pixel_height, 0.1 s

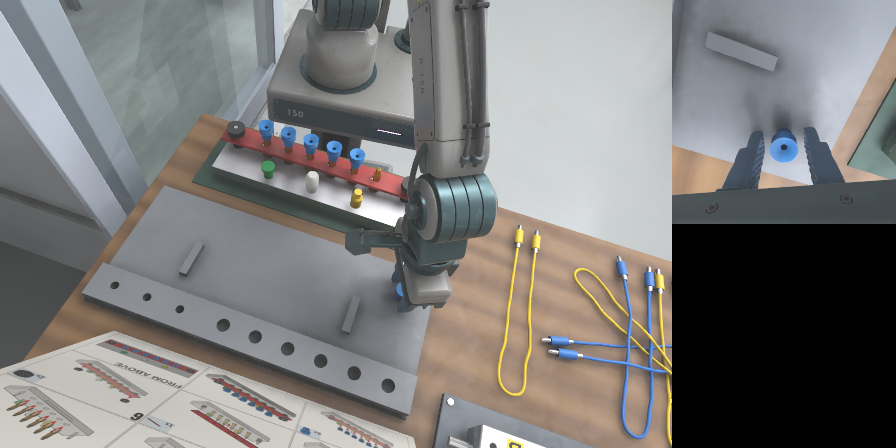R 149 568 240, 0 100 0, -11 0 99, 36. Camera 588, 8 85 52, 100 -9 0

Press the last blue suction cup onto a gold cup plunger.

R402290020500500500473
